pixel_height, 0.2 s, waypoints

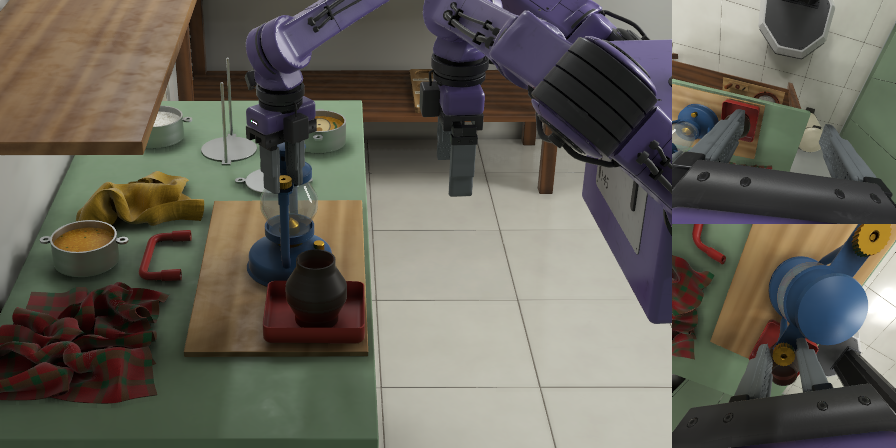R -82 766 1504, 0 100 0, 77 0 64, 33. L 149 640 1287, 0 100 0, 6 0 -100, 94. Base. Camera 972, 0 49 87, 100 0 0

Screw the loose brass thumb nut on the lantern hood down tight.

R282178205500443500500 L453167332 B500500500
